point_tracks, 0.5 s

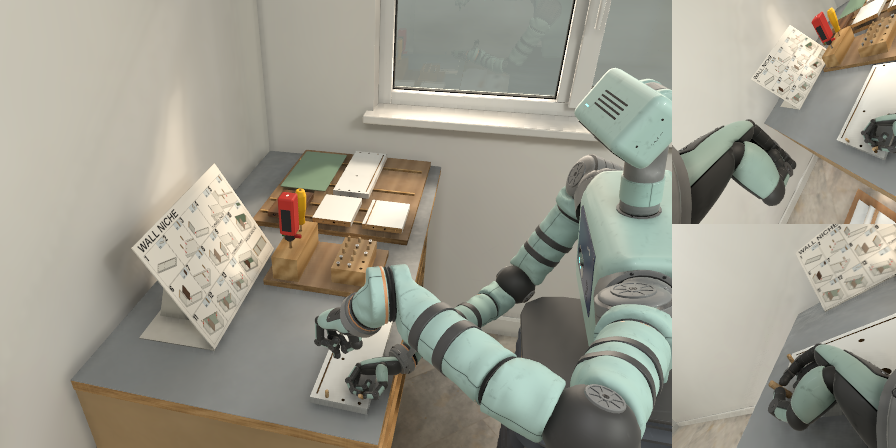R 48 348 1111, -35 67 -66, -93 -14 35, 0, tips 15 30 91, 16 46 91, 5 37 57. L 2 210 897, 1 85 53, 82 29 -49, 0, tips 18 -37 68, 14 -41 105, 5 -36 62. Base. Camera 912, -2 -85 -52
0: (377.1, 348.2, 1.189)
1: (363.8, 398.5, 1.107)
2: (354.4, 396.0, 1.114)
3: (0.015, 0.030, 0.091)
4: (0.016, 0.046, 0.091)
5: (0.005, 0.037, 0.057)
10: (335.2, 294.9, 0.834)
11: (341.3, 355.5, 0.892)
12: (331.1, 350.5, 0.902)
13: (0.018, -0.037, 0.068)
14: (0.014, -0.041, 0.105)
15: (0.005, -0.036, 0.062)
base: (0.000, 0.000, 0.000)

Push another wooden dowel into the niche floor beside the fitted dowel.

0: (377.1, 346.7, 1.187)
1: (363.9, 397.0, 1.104)
2: (354.4, 394.4, 1.111)
3: (0.015, 0.032, 0.090)
4: (0.017, 0.043, 0.089)
5: (0.005, 0.037, 0.056)
10: (341.3, 312.9, 0.881)
11: (346.2, 370.2, 0.938)
12: (338.3, 363.7, 0.950)
13: (0.018, -0.038, 0.068)
14: (0.015, -0.041, 0.105)
15: (0.005, -0.036, 0.063)
